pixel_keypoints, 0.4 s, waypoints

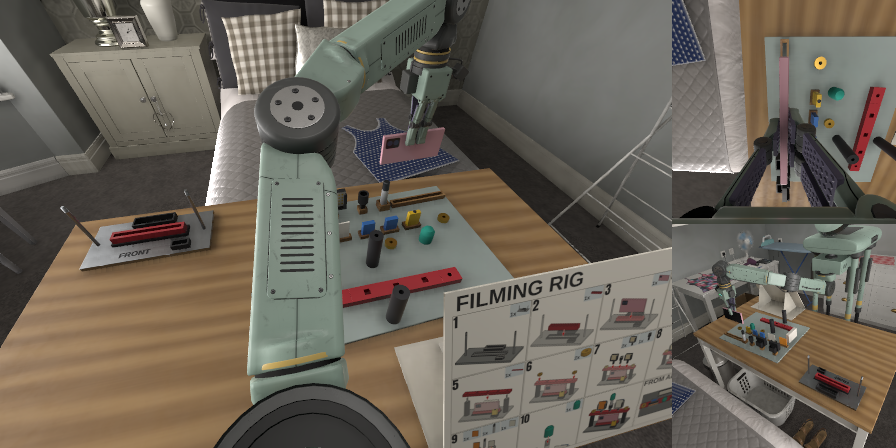R 177 -202 633, 0 69 72, 26 70 -67, 8. Base. Head -12 46. Camera 531, 0 -70 -72

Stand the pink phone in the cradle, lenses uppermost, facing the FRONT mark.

R516279431512366436515373443 B500500500
